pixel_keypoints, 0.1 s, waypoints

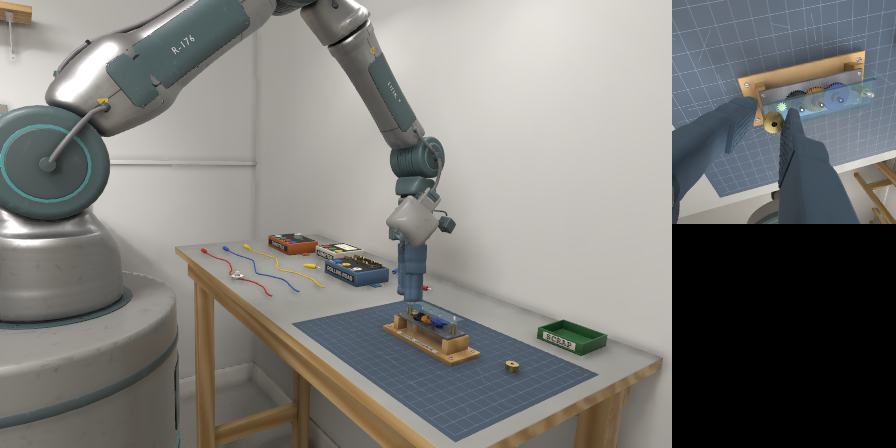R 140 129 843, -3 100 0, 11 0 -99, 28. Base. Camera 344, 4 -98 -17

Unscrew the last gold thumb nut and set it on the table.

R577506501571601504578607497 B500499500
